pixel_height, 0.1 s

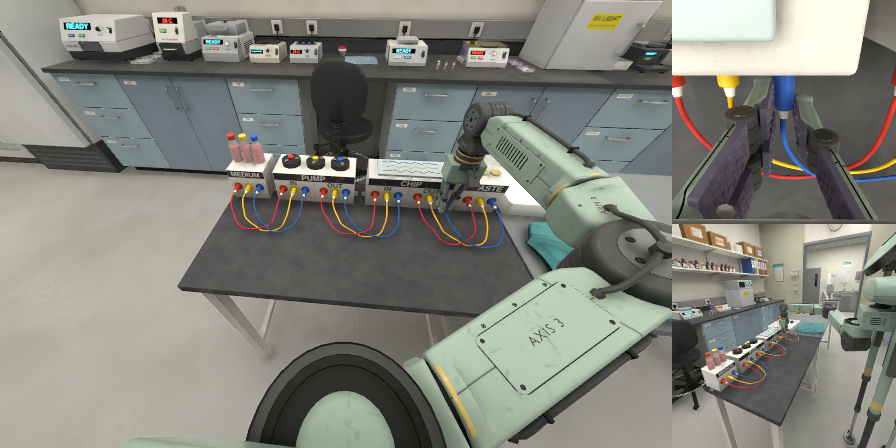R 323 447 493, 0 100 0, 100 0 -10, 12. Base. Head 5 47. Camera 510, 0 73 68, 100 0 0

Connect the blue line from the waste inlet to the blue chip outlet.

R444202063500500500488 B500500500
